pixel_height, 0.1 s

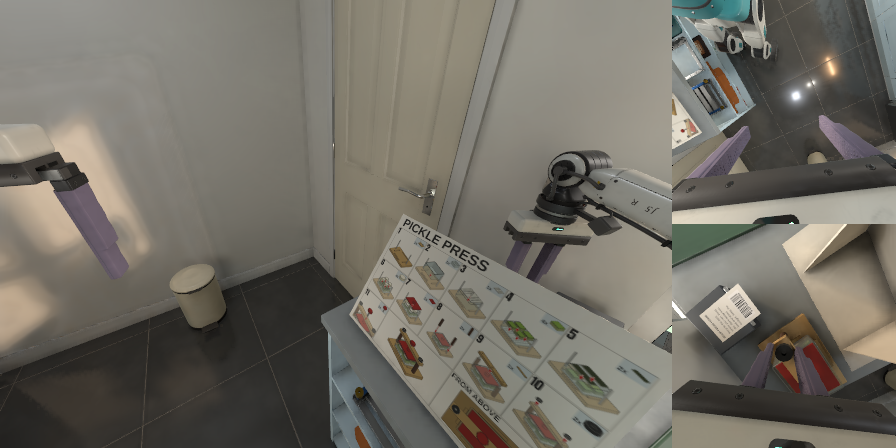R 419 381 396, 0 100 0, -99 0 14, 39. L -347 196 212, 0 100 0, -97 0 -26, 128. Base. Camera 527, 0 51 86, 100 0 0

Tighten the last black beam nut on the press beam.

R518279146500500500485 B500500500
